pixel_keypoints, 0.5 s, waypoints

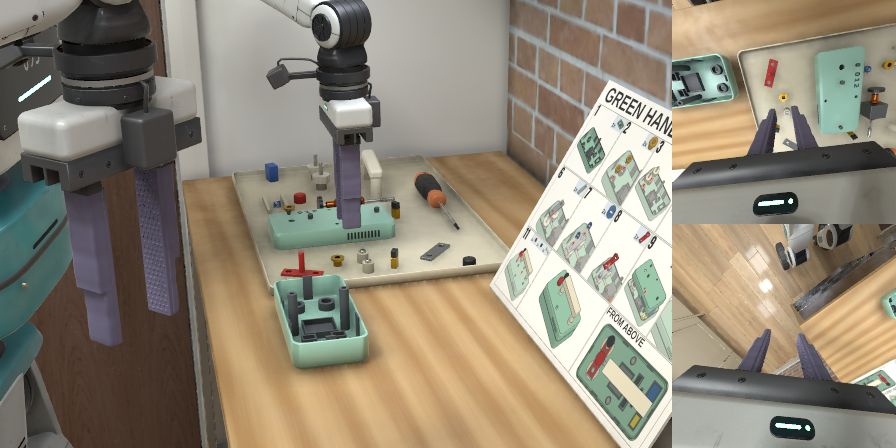R -151 66 787, 3 93 36, 57 -31 76, 49. L 17 -13 1419, 4 93 36, -19 -34 92, 28. Base. Camera 574, -3 -93 -36

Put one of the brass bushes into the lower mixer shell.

L496418513 B500500500
